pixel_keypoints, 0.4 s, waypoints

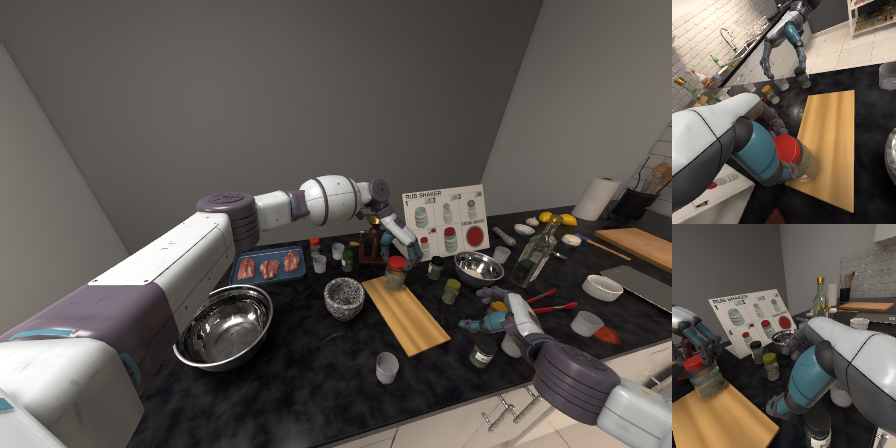R 378 231 606, -31 29 91, 72 -55 42, 88, tips 21 4 153, 30 112 155, 5 112 154. L 213 129 784, 1 86 50, -85 -26 46, 54, tips 23 -22 153, 29 -96 155, 5 -98 154. Base. Camera 1554, 0 -86 -51

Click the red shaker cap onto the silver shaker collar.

R685631500627650497648604503t500499500m500500500 L563514508550553503567562512t502463490i499524495m500515497 B500500500
